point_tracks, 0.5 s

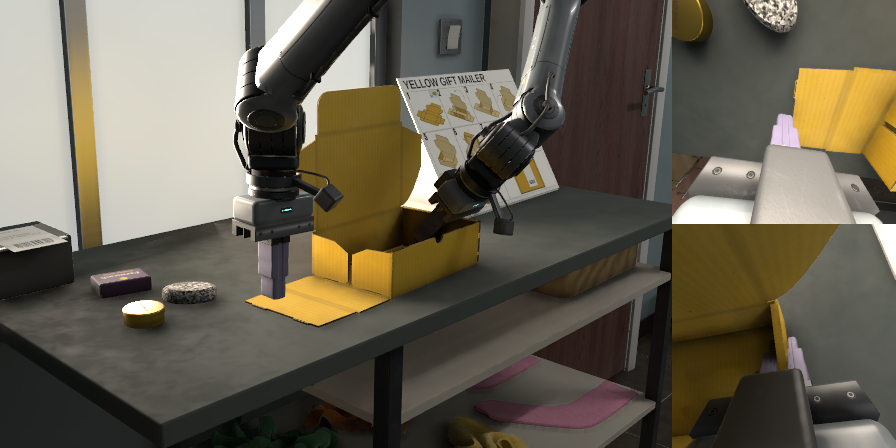R 153 17 1328, -50 61 61, 66 -19 73, 13. L -81 82 1030, -2 97 23, 73 -14 67, 0. Base. Camera 384, 1 -97 -25
0: (469.8, 187.0, 1.255)
1: (420.5, 235.1, 1.316)
2: (432.0, 231.2, 1.340)
10: (272.9, 195.8, 1.002)
11: (278.3, 285.1, 1.037)
12: (266.2, 288.1, 1.024)
base: (0.000, 0.000, 0.000)

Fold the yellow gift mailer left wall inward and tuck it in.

0: (470.5, 192.5, 1.256)
1: (421.5, 239.4, 1.319)
2: (431.7, 235.8, 1.341)
10: (270.6, 201.0, 0.999)
11: (275.0, 290.2, 1.035)
12: (263.9, 293.7, 1.020)
